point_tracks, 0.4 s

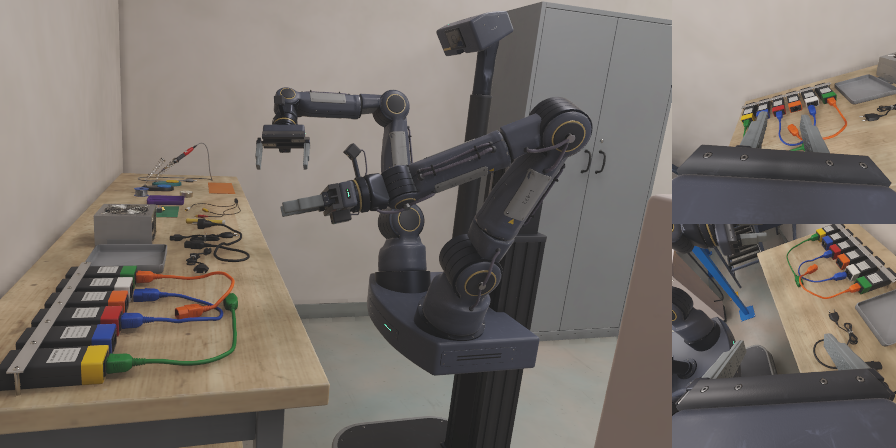R -140 -156 1310, 0 83 -55, -100 0 0, 110. L -90 -29 953, -96 19 -19, -17 10 98, 45. Camera 411, 7 -97 -23
0: (283.5, 129.1, 1.376)
1: (306.1, 162.9, 1.310)
2: (255.9, 162.9, 1.309)
10: (348.3, 196.1, 0.976)
11: (286.1, 209.9, 0.985)
12: (288.8, 205.4, 0.921)

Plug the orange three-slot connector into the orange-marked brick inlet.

0: (283.2, 129.2, 1.376)
1: (305.9, 162.9, 1.310)
2: (255.7, 163.0, 1.309)
10: (299.4, 202.0, 1.019)
11: (242.2, 224.4, 1.023)
12: (244.6, 224.0, 0.959)
